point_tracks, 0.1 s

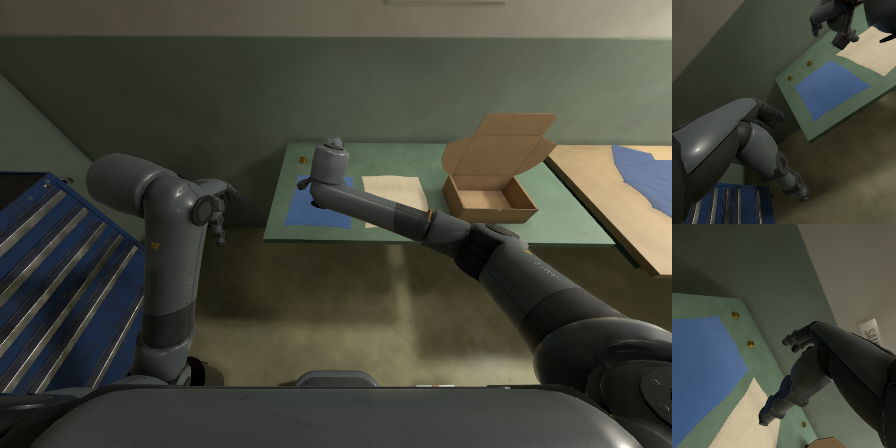R 3 -178 693, 31 21 93, -28 -91 30, 96, tips 17 -13 122, 29 106 123, 6 107 125, -18 107 121. L -247 -13 512, 0 61 79, 0 79 -61, 96, tips 17 13 122, 29 -106 123, 6 -107 125, -18 -107 121. Base. Head 0 52. Camera 691, 0 -61 -79
0: (321.6, 144.7, 0.582)
1: (341.4, 181.4, 0.676)
2: (330.9, 150.1, 0.711)
3: (0.017, -0.013, 0.122)
4: (0.029, 0.106, 0.123)
5: (0.006, 0.107, 0.125)
6: (-0.018, 0.107, 0.121)
10: (202.7, 176.5, 0.418)
11: (218.9, 238.4, 0.477)
12: (234.2, 199.0, 0.548)
13: (0.017, 0.013, 0.122)
14: (0.029, -0.106, 0.123)
15: (0.006, -0.107, 0.125)
16: (-0.018, -0.107, 0.121)
base: (0.000, 0.000, 0.000)
head: (0.001, 0.908)

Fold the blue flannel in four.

0: (322.1, 154.7, 0.604)
1: (331.6, 196.7, 0.684)
2: (327.7, 167.4, 0.737)
10: (202.6, 176.3, 0.417)
11: (218.9, 238.3, 0.476)
12: (234.2, 198.8, 0.548)
